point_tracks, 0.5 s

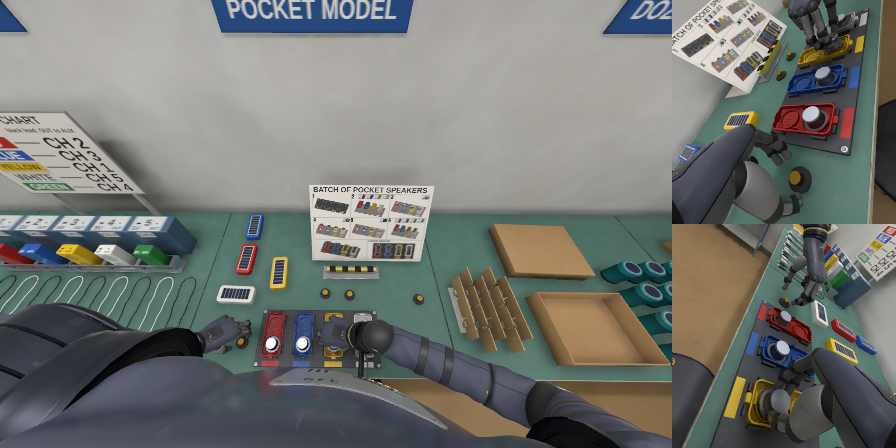R -8 357 672, 0 58 81, -96 -22 16, 24, tips 14 25 125, 24 64 126, 6 65 125, -10 43 56, -22 42 51. L -299 354 681, 0 58 81, -72 57 -41, 43, tips 15 -18 125, 24 -76 126, 6 -76 125, -10 -41 66, -22 -39 60. Base. Camera 801, 0 -58 -81
0: (331.8, 335.0, 0.574)
1: (339.4, 344.2, 0.668)
2: (325.3, 339.8, 0.675)
3: (0.014, 0.025, 0.125)
4: (0.024, 0.064, 0.126)
5: (0.006, 0.065, 0.125)
6: (-0.010, 0.043, 0.056)
7: (-0.022, 0.042, 0.051)
10: (220.3, 332.2, 0.583)
11: (227.3, 347.7, 0.668)
12: (245.8, 331.6, 0.693)
13: (0.015, -0.018, 0.125)
14: (0.024, -0.076, 0.126)
15: (0.006, -0.076, 0.125)
16: (-0.010, -0.041, 0.066)
17: (-0.022, -0.039, 0.060)
base: (0.000, 0.000, 0.000)

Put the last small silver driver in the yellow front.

0: (331.7, 335.8, 0.583)
1: (336.8, 344.0, 0.679)
2: (327.5, 341.1, 0.683)
3: (0.017, 0.046, 0.119)
4: (0.022, 0.051, 0.122)
5: (0.006, 0.056, 0.121)
6: (-0.010, 0.044, 0.056)
10: (220.3, 332.2, 0.583)
11: (227.3, 347.8, 0.668)
12: (245.9, 331.6, 0.693)
15: (0.006, -0.075, 0.125)
17: (-0.022, -0.040, 0.059)
